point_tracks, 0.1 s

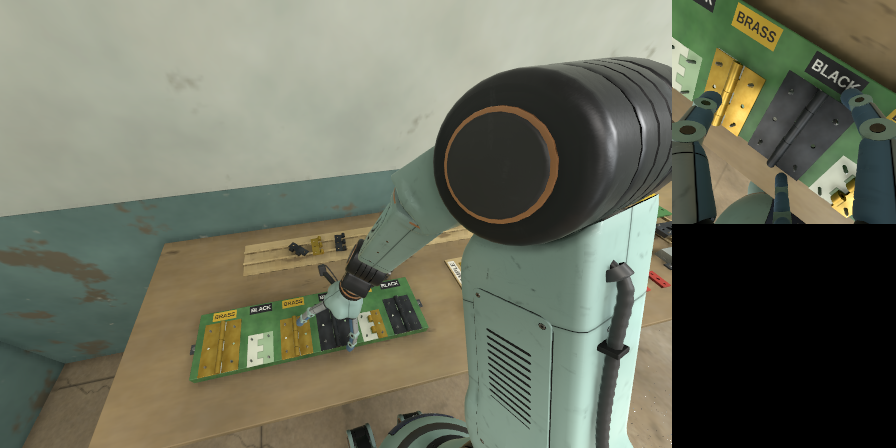R -13 253 636, -31 71 64, 93 8 36, 142, tips 0 -82 146, 70 35 147, -71 36 146. Base. Head -12 46. Camera 1538, 0 -70 -72
0: (345.4, 295.3, 0.559)
1: (300.1, 320.7, 0.607)
2: (357.6, 316.8, 0.665)
3: (0.000, -0.082, 0.146)
4: (0.070, 0.035, 0.147)
5: (-0.071, 0.036, 0.146)
base: (0.000, 0.000, 0.000)
head: (-0.201, 0.800)

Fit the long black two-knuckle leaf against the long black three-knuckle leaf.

0: (344.9, 295.1, 0.560)
1: (299.7, 320.7, 0.607)
2: (357.2, 316.9, 0.665)
3: (0.000, -0.089, 0.144)
4: (0.079, 0.045, 0.142)
5: (-0.077, 0.045, 0.142)
head: (-0.200, 0.799)
